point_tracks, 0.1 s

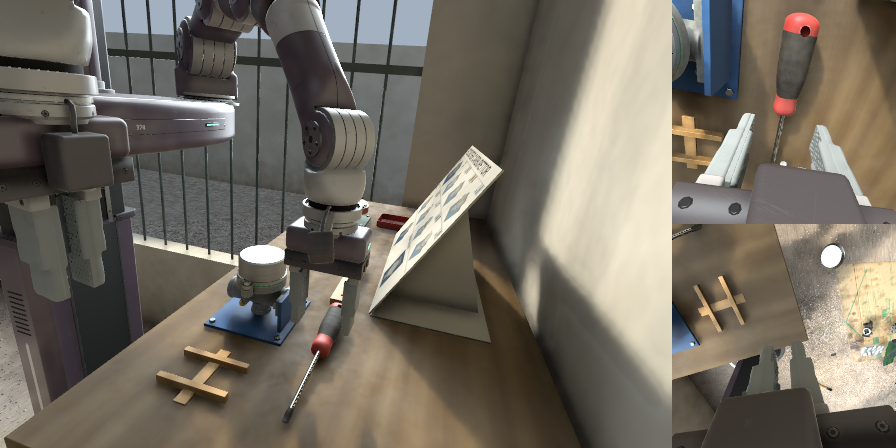R -213 41 277, -9 94 32, -40 26 -88, 16. L -17 119 448, -9 94 32, 96 17 -24, 56. Base. Camera 325, 9 -94 -32
0: (40.4, 118.0, 0.238)
1: (91.6, 265.6, 0.293)
2: (43.0, 283.3, 0.261)
10: (329.4, 227.8, 0.411)
11: (350.1, 321.7, 0.439)
12: (294.5, 308.1, 0.458)
base: (0.000, 0.000, 0.000)

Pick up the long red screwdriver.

0: (41.1, 118.0, 0.239)
1: (92.1, 265.3, 0.293)
2: (43.7, 282.9, 0.262)
10: (329.5, 227.7, 0.411)
11: (350.2, 321.6, 0.440)
12: (294.6, 308.0, 0.458)
